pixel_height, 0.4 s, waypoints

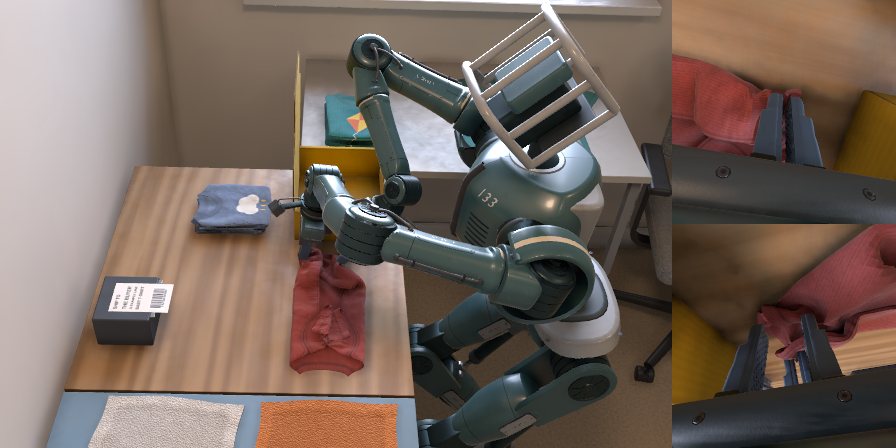R 51 1175 1254, -55 84 1, 0 1 -100, 31. L -33 1178 1254, -18 98 5, 1 -5 100, 5. Base. Camera 1220, 2 66 75, 100 -3 0

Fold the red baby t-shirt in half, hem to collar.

R341252043500501502500 L303251042500500500501 B500500500
